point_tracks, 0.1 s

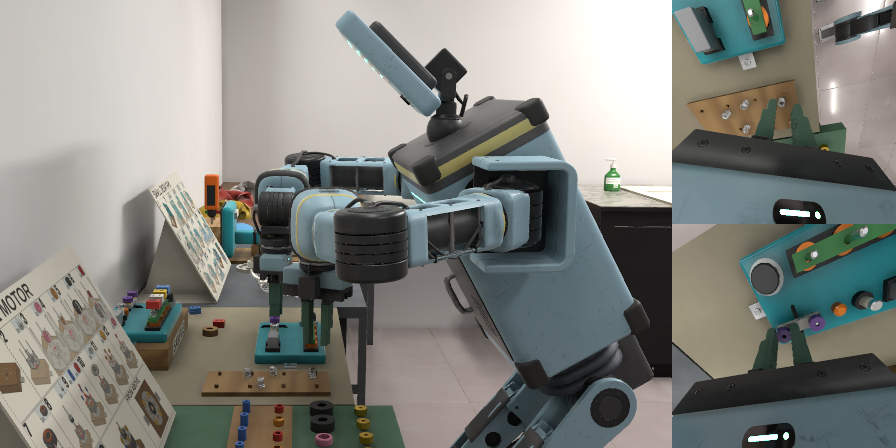R -122 175 1665, -2 99 16, -10 16 -98, 19. L -33 194 1406, -2 99 16, 92 8 -38, 21. Base. Camera 1297, 2 -99 -16
0: (275.6, 251.1, 1.646)
1: (276.6, 306.6, 1.684)
2: (273.3, 311.5, 1.646)
10: (317.0, 267.6, 1.386)
11: (326.8, 337.5, 1.398)
12: (305.0, 334.3, 1.413)
base: (0.000, 0.000, 0.000)

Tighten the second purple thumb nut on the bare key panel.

0: (274.8, 251.0, 1.648)
1: (278.9, 307.2, 1.680)
2: (269.2, 310.3, 1.655)
10: (316.9, 267.5, 1.386)
11: (326.7, 337.4, 1.398)
12: (305.0, 334.2, 1.414)
